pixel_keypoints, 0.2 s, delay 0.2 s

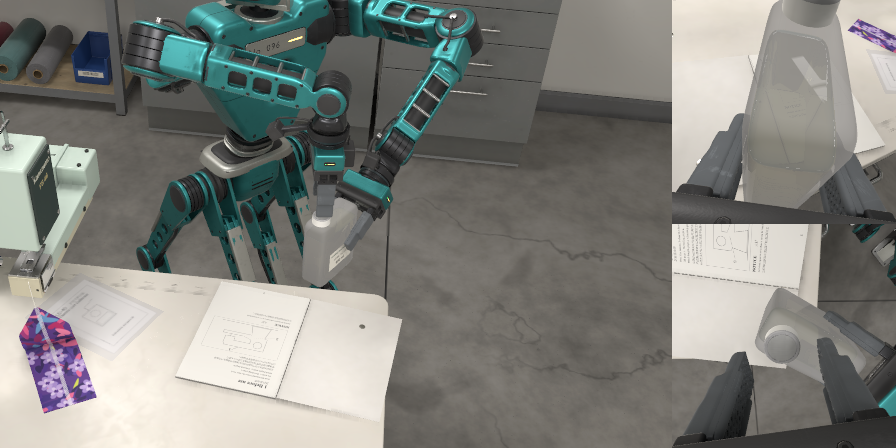R -23 -43 1479, -7 78 62, -10 -63 77, 52. L 1 21 1587, -54 80 -26, -81 -40 42, 53. Camera 1155, 7 -78 -62

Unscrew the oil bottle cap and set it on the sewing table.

R489389508487492509483458506 L533438500486503499515525501
